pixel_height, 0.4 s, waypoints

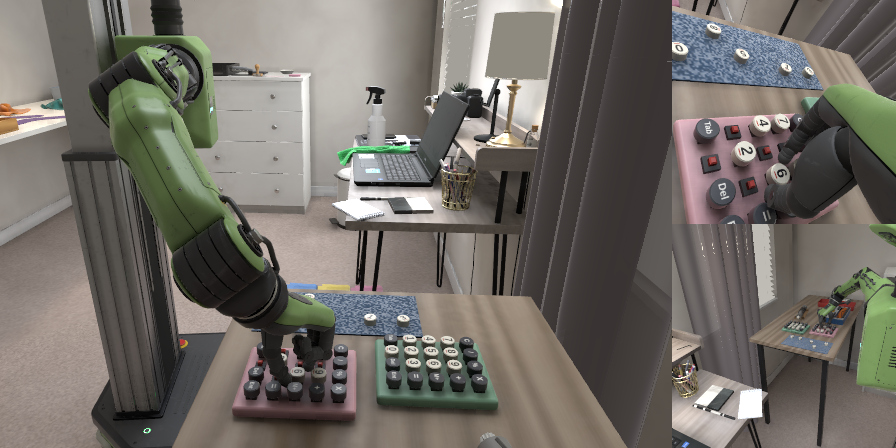R -47 397 492, 0 100 1, 72 -1 69, 12, tips 15 28 124, 15 66 125, 7 44 68, -10 41 60. Base. Camera 434, 0 37 93, 100 -1 0

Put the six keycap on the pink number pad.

R296364043500500500503t501497500i500500500m500500501r500500501 B500500500
